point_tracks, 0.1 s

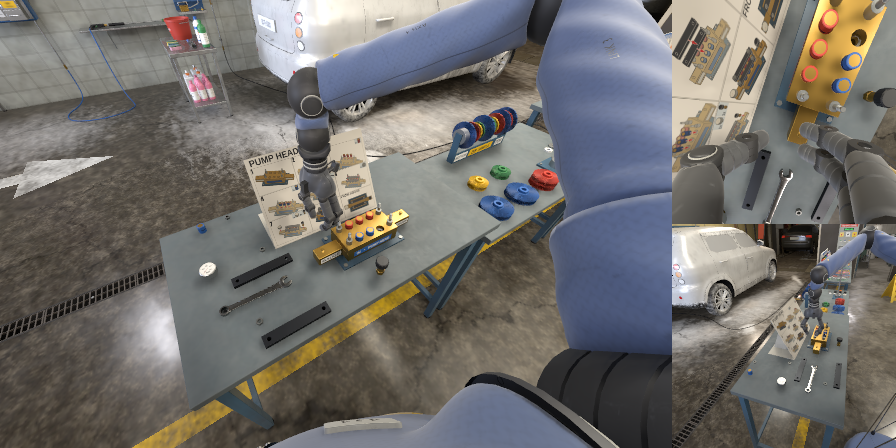R -49 -20 774, 1 69 72, 72 50 -48, 38, tips 0 -31 177, 15 29 178, -15 30 178. Base. Head -15 46. Camera 695, 0 -69 -72
0: (316.1, 184.3, 0.687)
1: (312.0, 211.7, 0.787)
2: (325.3, 221.1, 0.760)
3: (0.000, -0.031, 0.177)
4: (0.015, 0.029, 0.178)
5: (-0.015, 0.030, 0.178)
base: (0.000, 0.000, 0.000)
head: (-0.261, 0.805)

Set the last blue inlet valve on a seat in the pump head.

0: (294.8, 187.0, 0.688)
1: (293.3, 213.8, 0.789)
2: (305.5, 223.7, 0.760)
3: (0.000, -0.031, 0.176)
5: (-0.015, 0.029, 0.178)
